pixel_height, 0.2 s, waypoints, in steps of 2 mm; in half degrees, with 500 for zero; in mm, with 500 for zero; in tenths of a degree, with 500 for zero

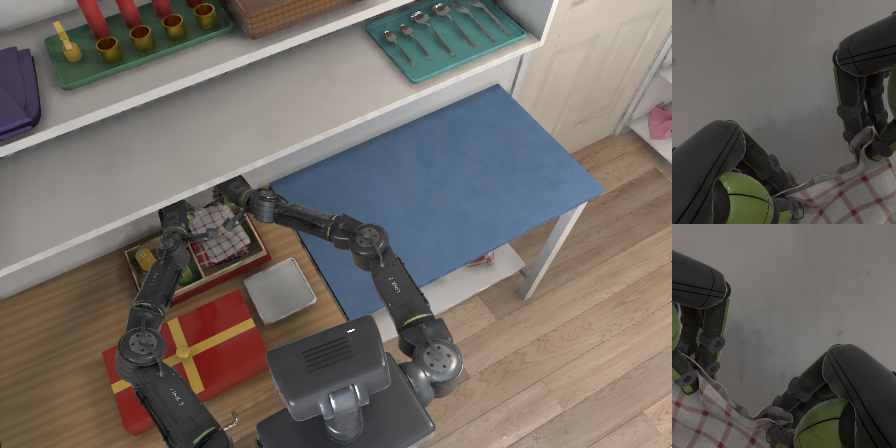R -375 1253 903, -48 83 27, -54 -53 66, 0, tips 14 38 124, 22 50 125, 4 49 125, -12 47 122, -28 90 109. L -451 1257 858, 1 83 55, 29 52 -80, 0, tips 15 -38 126, 22 -52 126, 4 -52 126, -12 -47 121, -27 -49 110. Base. Camera 2206, -3 84 54, 100 4 0

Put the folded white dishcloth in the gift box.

R220201471500499500500t503514495i498491496m500497499l500500500 L191215469500499500500t501479493i498510496m500506497r500500500l500499500 B500500500
